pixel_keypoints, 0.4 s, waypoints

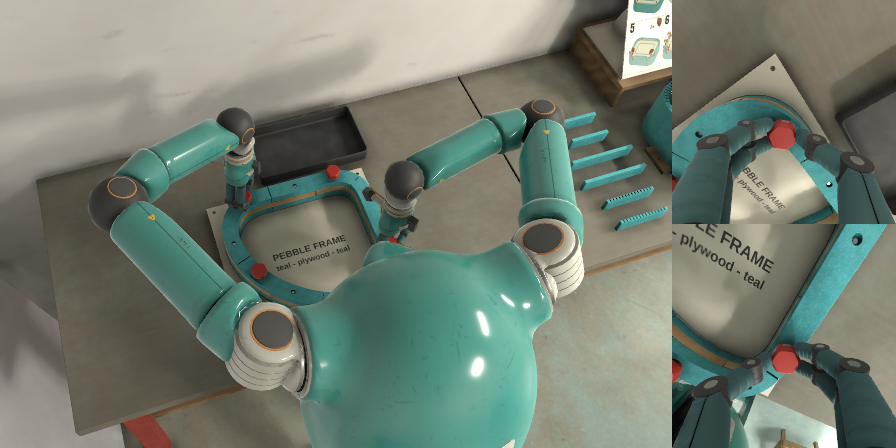R 115 39 1413, -4 51 86, 61 -67 42, 22, tips 0 -20 145, 12 18 146, -12 19 147. L -200 -64 1460, -4 51 86, 29 -82 50, 22, tips 0 20 145, 12 -19 146, -12 -19 146. Base. Camera 1325, 4 -51 -86

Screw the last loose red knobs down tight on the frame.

R560482500547526506560526494t500522491i500484494m500482493 L404407500415453494403457505t500480491i500515495m500516494 B500500500
